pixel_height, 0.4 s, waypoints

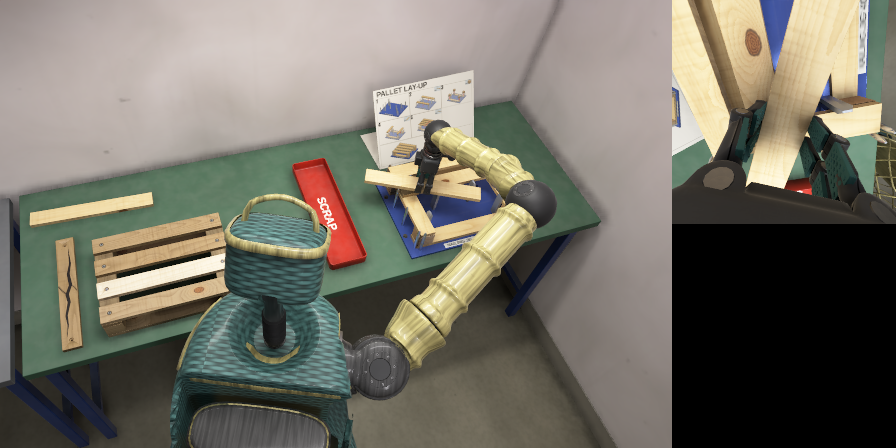R 403 1410 1210, 0 100 -1, -15 -1 -99, 54. Base. Camera 1568, 6 81 58, 100 -7 0

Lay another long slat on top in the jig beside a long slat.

R457184161499450500487 B500500500
